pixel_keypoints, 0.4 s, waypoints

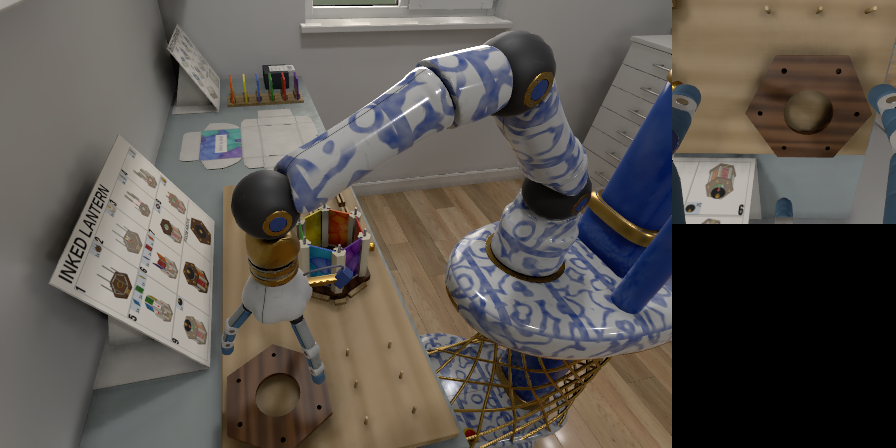R -80 170 567, -2 76 65, -29 62 -73, 142, tips 0 -80 147, 70 40 146, -70 40 147. Base. Camera 639, 3 -77 -64

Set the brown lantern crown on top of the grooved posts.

R432653505458658503414803500t500498499i501501500m499501500 B500500500
